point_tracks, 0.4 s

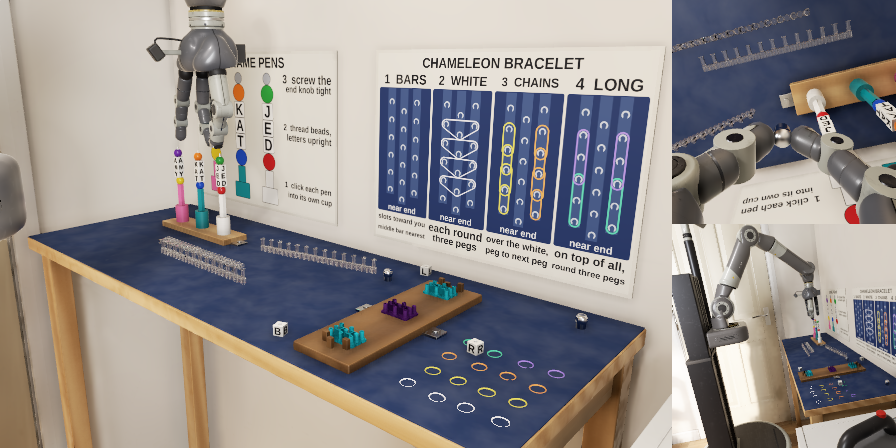R -215 -158 1066, 0 97 25, -50 -21 84, 11, tips 0 -19 175, 30 95 176, 0 15 178, -30 95 177. Base. Camera 336, 0 -97 -26
0: (208.0, 62.0, 1.036)
1: (214.8, 133.8, 1.053)
2: (209.1, 132.2, 1.079)
3: (0.000, -0.019, 0.175)
4: (0.030, 0.095, 0.176)
5: (0.000, 0.015, 0.178)
6: (-0.030, 0.095, 0.177)
base: (0.000, 0.000, 0.000)

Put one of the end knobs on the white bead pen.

0: (213.3, 69.0, 1.088)
1: (221.3, 136.7, 1.114)
2: (212.9, 136.1, 1.124)
3: (0.000, -0.015, 0.174)
4: (0.030, 0.094, 0.176)
5: (0.000, 0.008, 0.174)
6: (-0.030, 0.094, 0.177)
